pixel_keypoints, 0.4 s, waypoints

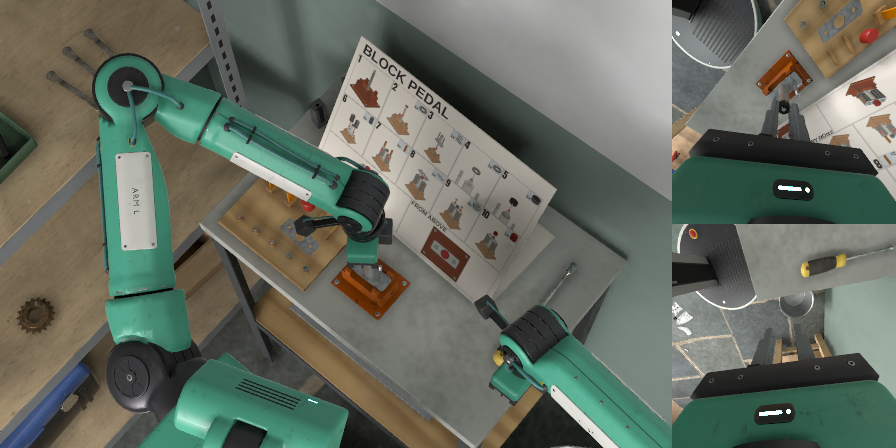R 276 237 1683, 5 40 91, 65 -71 27, 29. L 50 48 1847, 7 40 91, 7 -92 39, 15. Base. Camera 1857, -7 -40 -91

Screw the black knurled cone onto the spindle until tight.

R689699500 L526499500530522502529562499 B500500500
